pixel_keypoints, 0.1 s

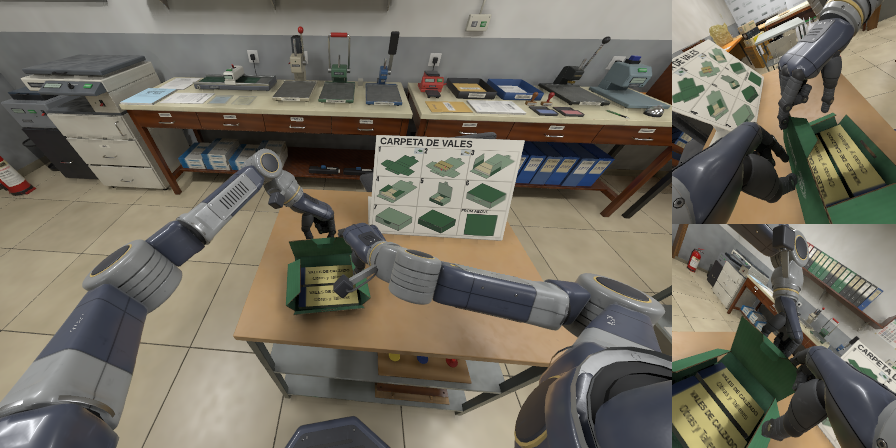R 31 72 591, -15 42 89, -38 -86 34, 55, tips 15 -1 125, 15 94 125, 6 44 74, -10 40 66, -21 39 60. L -40 47 648, 5 86 50, -98 13 -13, 9, tips 16 -29 124, 16 -63 125, 6 -43 74, -10 -40 66, -21 -39 59. Base. Camera 586, 0 -71 -70

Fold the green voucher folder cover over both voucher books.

R524514502517562503506524499t500501500i500500500m500500500r500500500l500500499 L480464498480527498487526497t499500500i499499500m500499501r500500501l501500500 B500500500
